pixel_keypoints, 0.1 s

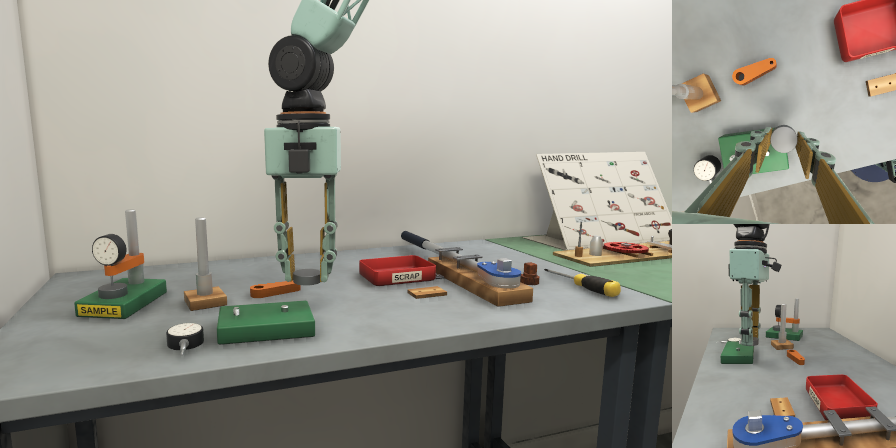R -51 74 846, 1 98 18, 100 0 -9, 48. Camera 317, -1 -98 -18

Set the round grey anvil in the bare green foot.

R453462459437567455471566463
